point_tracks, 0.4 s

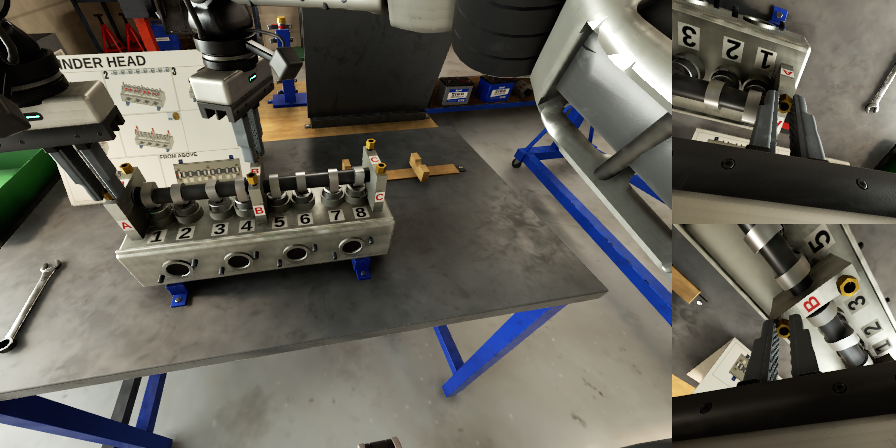R -127 -112 426, 0 69 72, -28 69 -67, 12. L -300 -47 362, 0 69 72, -97 17 -16, 12. Base. Head -9 46. Camera 433, 0 -69 -72
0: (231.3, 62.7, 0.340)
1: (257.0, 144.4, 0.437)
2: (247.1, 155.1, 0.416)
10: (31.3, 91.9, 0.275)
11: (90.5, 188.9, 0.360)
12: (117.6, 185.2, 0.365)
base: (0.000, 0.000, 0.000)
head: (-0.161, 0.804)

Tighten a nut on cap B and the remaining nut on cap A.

0: (231.3, 62.5, 0.340)
1: (259.1, 141.9, 0.442)
2: (244.6, 157.7, 0.410)
10: (30.7, 91.7, 0.275)
11: (83.6, 189.8, 0.358)
12: (123.5, 184.4, 0.366)
